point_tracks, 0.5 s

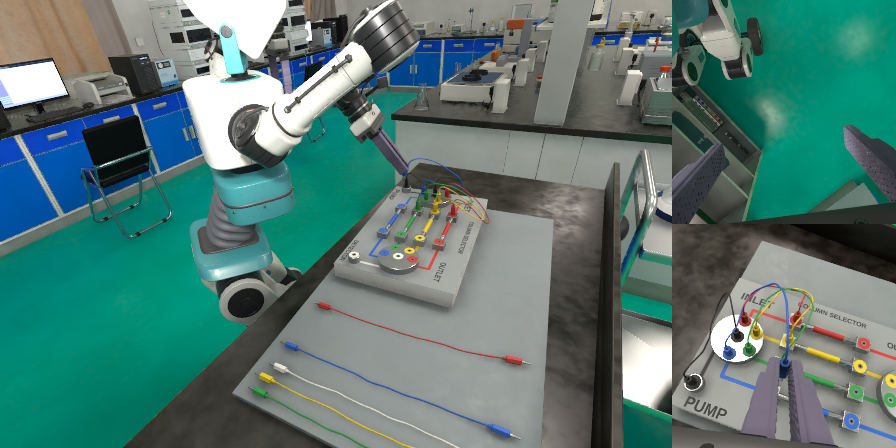R 170 -145 919, 64 73 24, -28 51 -81, 11. L -186 -465 1263, 8 85 53, -41 -45 79, 128. Base. Camera 558, -8 -85 -52
0: (372.7, 128.8, 0.890)
1: (402.2, 163.8, 0.932)
2: (400.6, 168.5, 0.907)
10: (276.1, 52.9, 1.200)
11: (276.0, 87.2, 1.321)
12: (288.4, 93.9, 1.204)
base: (0.000, 0.000, 0.000)

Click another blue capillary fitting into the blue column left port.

0: (361.2, 156.4, 0.970)
1: (397.0, 183.1, 0.971)
2: (394.5, 186.2, 0.957)
10: (276.2, 52.9, 1.200)
11: (276.1, 87.2, 1.321)
12: (288.5, 93.9, 1.204)
